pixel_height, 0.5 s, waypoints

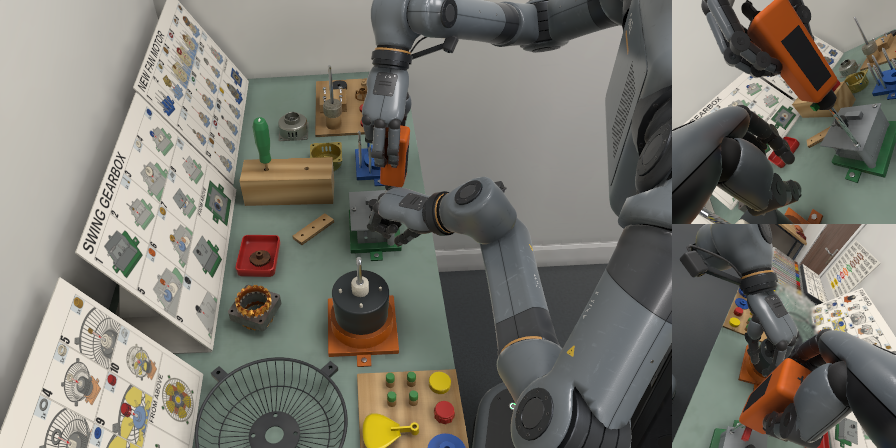R 56 686 873, 2 100 -1, -32 0 -95, 36, tips 17 20 123, 26 71 124, 6 73 125, -14 43 56. L 47 783 774, -26 95 19, 77 32 -56, 9, tips 17 -29 124, 25 -64 125, 6 -44 75, -13 -40 67. Base. Camera 933, -4 70 71, 100 6 0

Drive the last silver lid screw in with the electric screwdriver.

R392153238500500499486t505534489i499484496m500483494r500500500 L389231150500500500499t500500500i500500500m500500500r500500499 B501500500
